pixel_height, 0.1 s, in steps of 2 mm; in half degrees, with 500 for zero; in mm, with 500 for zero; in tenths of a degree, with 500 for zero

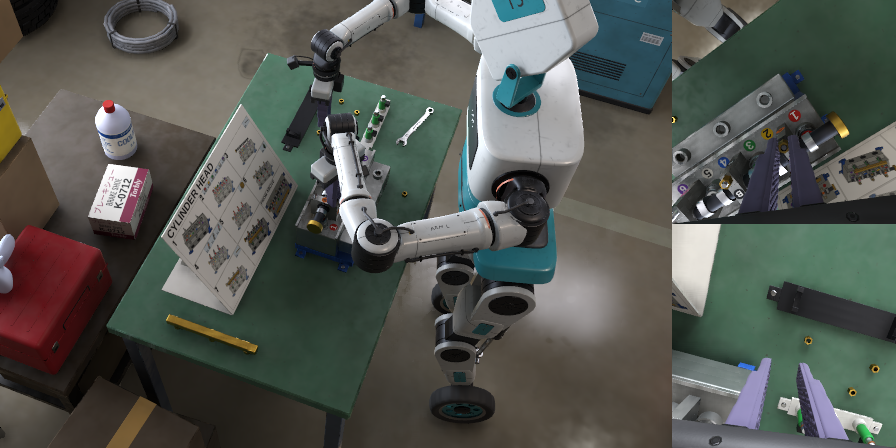R 35 1595 1416, 1 100 0, 22 0 98, 32. L 62 1535 1106, 0 100 1, -72 0 -70, 12. Base. Camera 2517, 3 83 56, 100 -4 0

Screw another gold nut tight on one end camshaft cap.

R323116461 L334198491500505500510 B500500500
